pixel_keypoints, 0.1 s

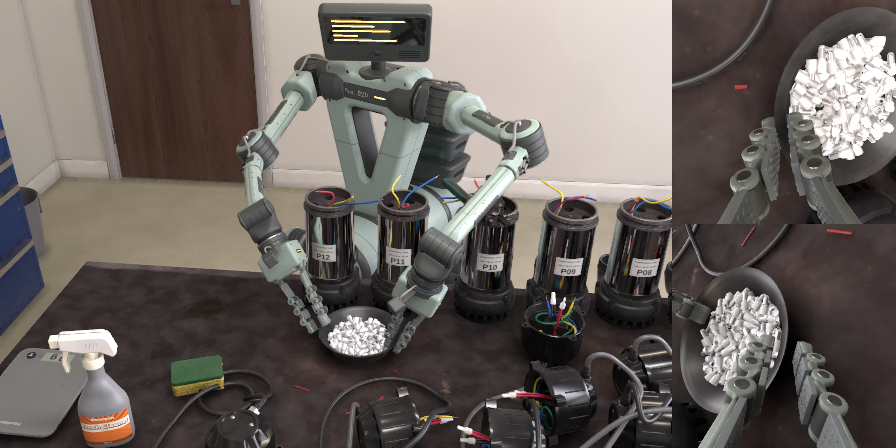R -40 192 1416, 50 86 -10, -78 50 37, 20. L 115 226 1368, -27 76 60, -84 -49 23, 8. Camera 903, -2 -88 -48

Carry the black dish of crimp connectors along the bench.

R453572500490642499475656499 L578609501553669500563678501
